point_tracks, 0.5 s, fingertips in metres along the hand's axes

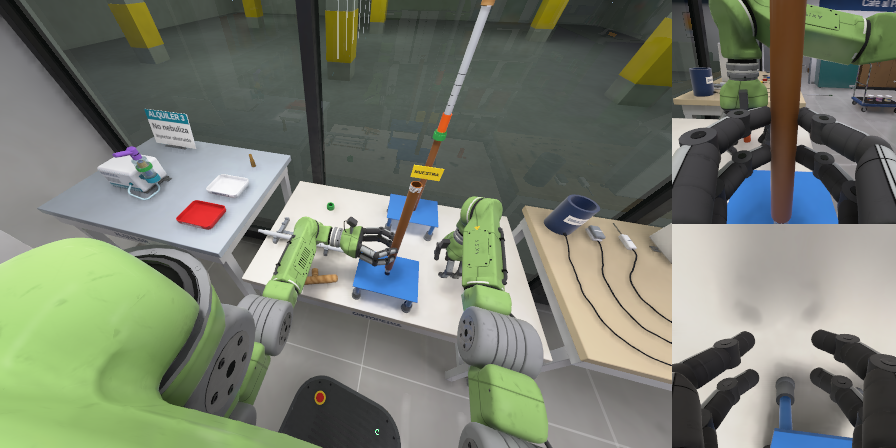R 366 140 754, 0 66 75, -6 75 -66, 46, tips 19 -31 147, 18 31 147, -18 31 147, -18 -31 147. L 161 72 637, 97 20 -17, -26 72 -64, 16, tips 18 16 146, 18 -16 146, -18 -16 146, -18 16 146. Base. Camera 1455, 0 -66 -75
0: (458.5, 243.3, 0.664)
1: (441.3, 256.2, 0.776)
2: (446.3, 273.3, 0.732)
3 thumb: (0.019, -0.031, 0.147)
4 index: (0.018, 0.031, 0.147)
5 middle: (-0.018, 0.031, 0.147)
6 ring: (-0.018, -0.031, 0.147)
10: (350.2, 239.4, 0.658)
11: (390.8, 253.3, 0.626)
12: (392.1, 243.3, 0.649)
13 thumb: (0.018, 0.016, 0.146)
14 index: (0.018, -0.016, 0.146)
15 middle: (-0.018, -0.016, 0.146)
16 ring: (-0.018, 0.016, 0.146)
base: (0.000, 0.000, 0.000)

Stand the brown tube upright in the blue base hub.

0: (458.4, 243.2, 0.664)
1: (441.2, 256.2, 0.776)
2: (446.3, 273.3, 0.732)
4 index: (0.018, 0.030, 0.146)
5 middle: (-0.018, 0.031, 0.146)
6 ring: (-0.018, -0.031, 0.146)
10: (350.2, 242.1, 0.668)
11: (390.4, 253.8, 0.640)
12: (391.2, 248.0, 0.654)
13 thumb: (0.018, -0.008, 0.133)
14 index: (0.018, 0.017, 0.127)
15 middle: (-0.018, 0.017, 0.128)
16 ring: (-0.018, -0.018, 0.127)
